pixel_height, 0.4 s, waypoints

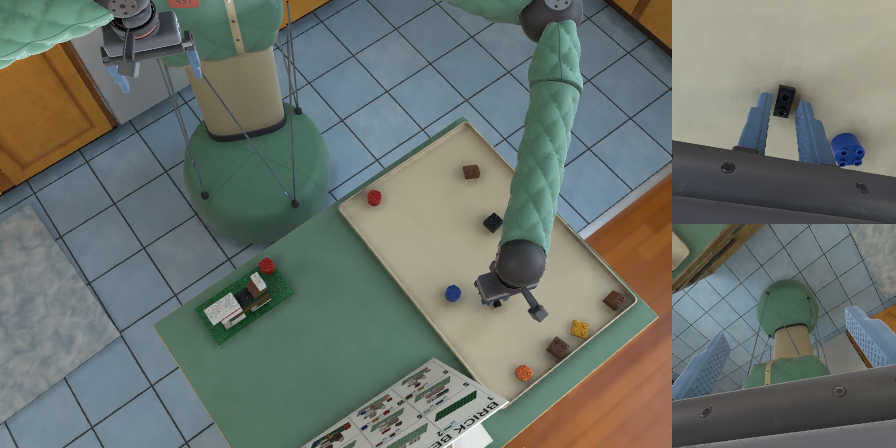R -316 886 660, 0 100 0, -97 0 -22, 110. L 297 1308 406, 0 100 0, -95 0 -30, 24. Camera 1335, -3 91 40, 100 3 0

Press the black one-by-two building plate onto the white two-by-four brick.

R160076450 L496297023500500500500
